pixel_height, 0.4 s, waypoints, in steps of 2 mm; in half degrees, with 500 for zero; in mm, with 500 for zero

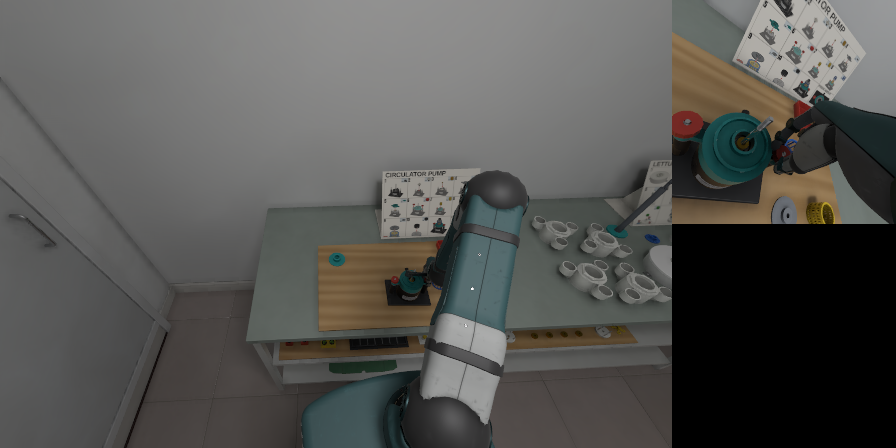R 324 871 546, 0 100 0, 37 0 93, 1, tips 4 33 126, 25 53 124, 7 45 69. Camera 1739, 0 73 68, 100 0 0

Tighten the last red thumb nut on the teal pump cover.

R425277434500500500499t515513495i495493496m500500499
